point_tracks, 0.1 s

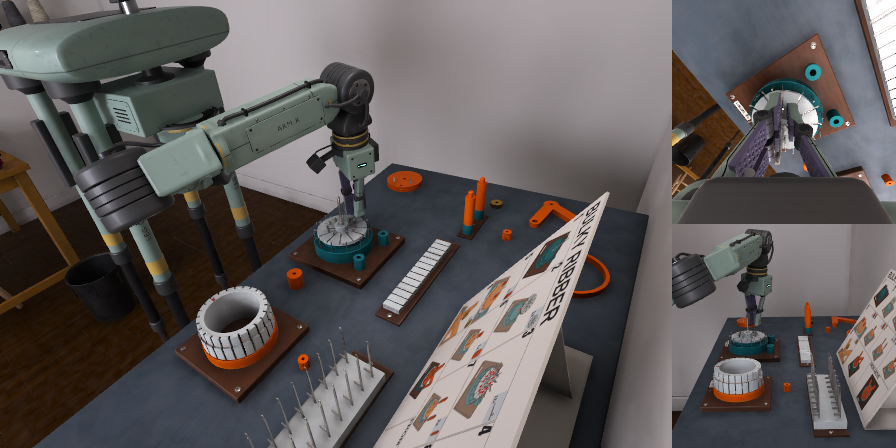R 43 -35 794, 11 76 64, 38 57 -73, 6. Base. Camera 516, -11 -82 -55
0: (351.3, 153.9, 0.717)
1: (353.4, 202.1, 0.804)
2: (358.8, 209.1, 0.784)
base: (0.000, 0.000, 0.000)

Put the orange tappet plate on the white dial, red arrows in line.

0: (349.0, 135.3, 0.708)
1: (351.8, 189.2, 0.788)
2: (357.6, 195.5, 0.766)
